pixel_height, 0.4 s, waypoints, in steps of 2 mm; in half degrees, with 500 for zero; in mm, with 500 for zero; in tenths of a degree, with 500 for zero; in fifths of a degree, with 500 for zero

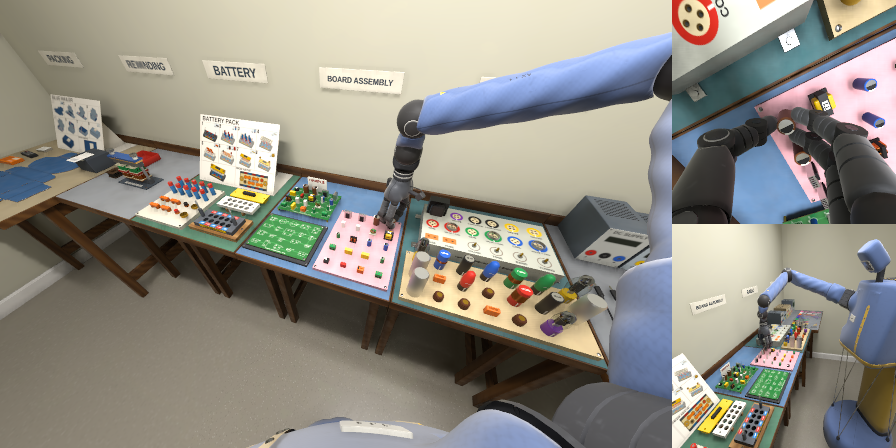R 207 553 612, 0 100 0, -76 0 -65, 15, tips 0 -20 177, 15 18 178, -15 17 178. Base. Head -7 43. Camera 1423, 0 68 73, 100 0 0

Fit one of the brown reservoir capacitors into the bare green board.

R391212451501501500485t500503499i500498500m500498500 E501500
